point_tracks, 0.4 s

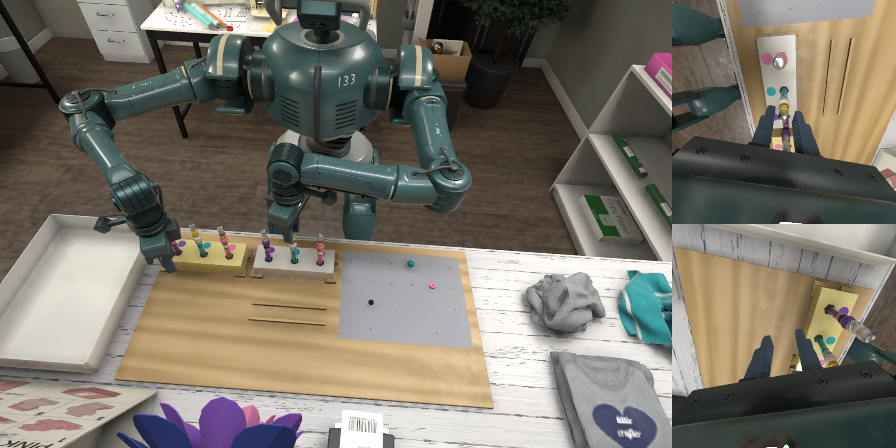R -366 80 833, -3 63 77, -34 -73 59, 32. L -101 20 862, -4 63 78, -35 72 -60, 25. Base. Camera 1647, 3 -63 -77
0: (150.1, 225.0, 0.740)
1: (169.9, 268.8, 0.818)
2: (167.8, 250.2, 0.848)
10: (287.8, 195.5, 0.769)
11: (286.4, 239.0, 0.848)
12: (294.8, 224.5, 0.875)
base: (0.000, 0.000, 0.000)

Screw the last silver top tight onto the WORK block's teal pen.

10: (287.8, 195.6, 0.769)
11: (288.0, 236.4, 0.853)
12: (293.5, 227.0, 0.870)
